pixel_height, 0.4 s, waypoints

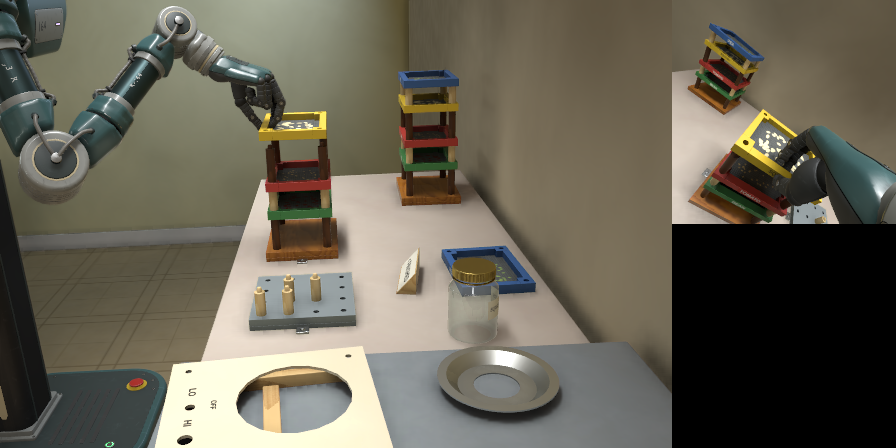R -140 226 1226, 22 97 3, 97 -22 1, 7, tips 15 35 124, 23 58 126, 6 58 125, -10 43 56, -22 41 51. Base. Camera 469, -1 33 94, 100 4 0

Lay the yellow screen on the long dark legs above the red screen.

R267128230498498500493t502517494i498488495m500492496r500499500l500500500 B500500500
